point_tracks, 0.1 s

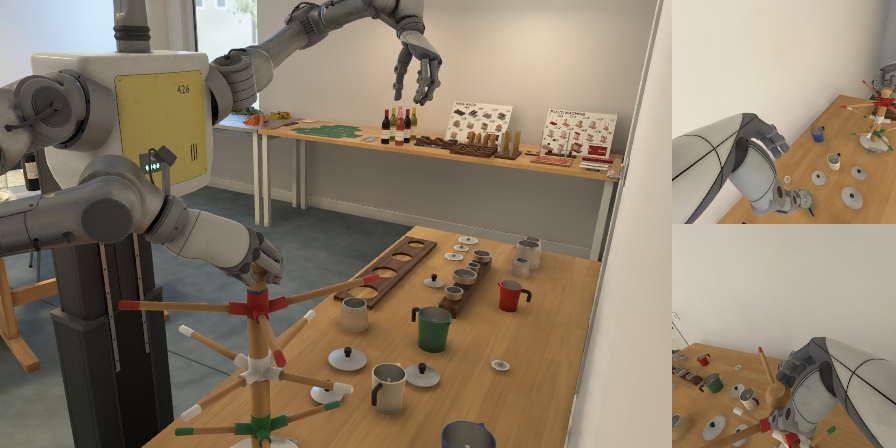R -118 65 781, 22 49 84, 93 16 -34, 41, tips 13 19 134, 27 77 136, 7 76 135, -11 42 63. L 162 -286 1185, -23 95 19, -59 -29 76, 57, tips 13 -14 134, 25 -87 135, 7 -87 135, -11 -44 72. Base. Camera 727, 2 -94 -34
0: (221.8, 227.3, 0.680)
1: (236.6, 263.1, 0.792)
2: (272.8, 271.1, 0.771)
3: (0.013, 0.019, 0.134)
4: (0.027, 0.077, 0.136)
5: (0.007, 0.076, 0.135)
6: (-0.011, 0.042, 0.063)
10: (421.9, 39.9, 1.163)
11: (396.1, 93.0, 1.214)
12: (420.0, 96.7, 1.156)
13: (0.013, -0.014, 0.134)
14: (0.025, -0.087, 0.135)
15: (0.007, -0.087, 0.135)
16: (-0.011, -0.044, 0.072)
base: (0.000, 0.000, 0.000)

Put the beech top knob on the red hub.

0: (221.8, 227.3, 0.680)
1: (231.5, 261.9, 0.795)
2: (278.2, 272.3, 0.768)
3: (0.012, 0.011, 0.134)
4: (0.026, 0.088, 0.136)
5: (0.007, 0.088, 0.135)
6: (-0.011, 0.042, 0.069)
10: (421.9, 39.9, 1.162)
11: (396.0, 93.0, 1.214)
12: (420.1, 96.7, 1.156)
